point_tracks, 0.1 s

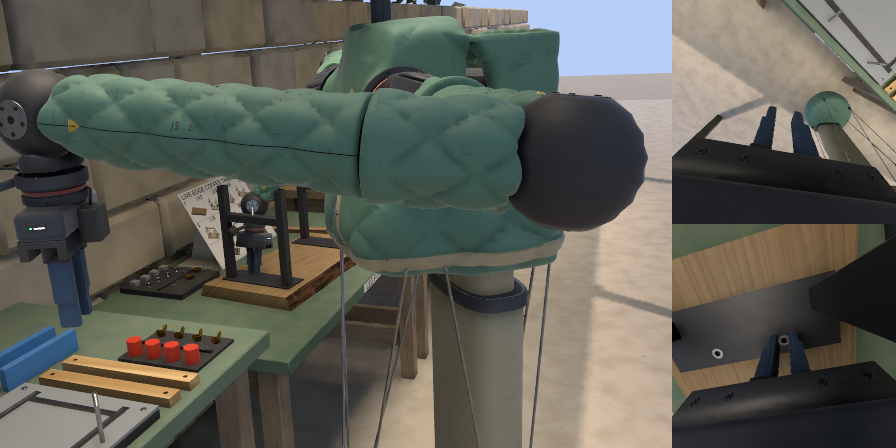R -261 147 2184, -2 99 12, -87 -8 49, 14. L -279 91 734, 6 96 27, -3 -27 96, 22. Base. Camera 1491, -6 -96 -27
0: (253.4, 231.7, 2.170)
1: (257.4, 269.7, 2.176)
2: (248.6, 268.5, 2.192)
10: (55.6, 199.7, 0.701)
11: (81.2, 300.9, 0.754)
12: (67.9, 316.4, 0.713)
base: (0.000, 0.000, 0.000)

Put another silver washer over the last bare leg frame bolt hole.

0: (253.7, 231.8, 2.171)
1: (258.6, 269.9, 2.174)
2: (247.8, 268.4, 2.195)
10: (55.7, 199.6, 0.701)
11: (81.3, 300.8, 0.754)
12: (68.0, 316.3, 0.714)
